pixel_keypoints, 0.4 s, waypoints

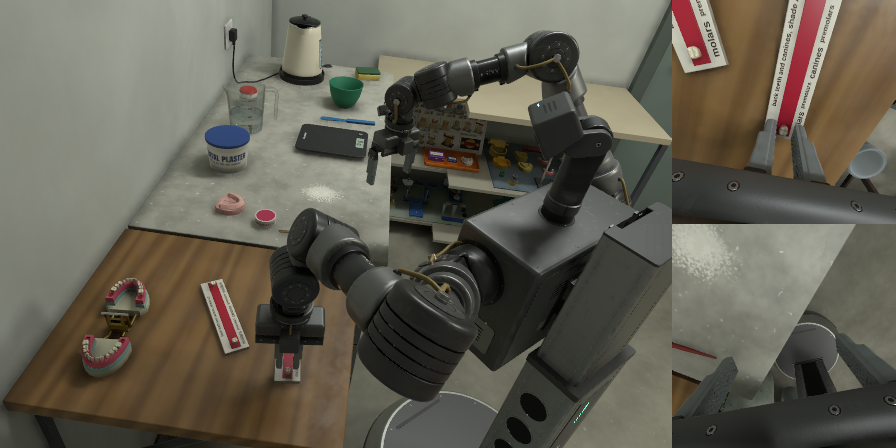R 134 -127 1248, -10 78 61, 81 -29 51, 110. L -85 241 878, -10 78 61, 99 6 9, 18. Base. Camera 774, 10 -78 -61

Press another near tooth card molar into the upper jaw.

R560359500 L454640508462707507440707507 B500500500
